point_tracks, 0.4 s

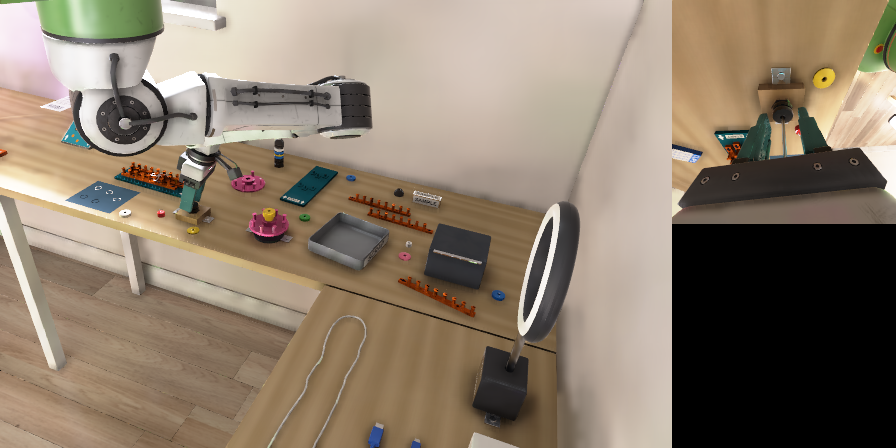R -349 -57 1206, -36 75 56, -18 53 -83, 40. Base. Camera 684, 7 -83 -55
0: (200.3, 158.4, 1.139)
1: (194.8, 193.5, 1.231)
2: (184.5, 205.7, 1.181)
base: (0.000, 0.000, 0.000)

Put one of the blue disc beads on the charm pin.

0: (199.8, 148.7, 1.127)
1: (194.4, 184.9, 1.219)
2: (183.9, 196.9, 1.169)
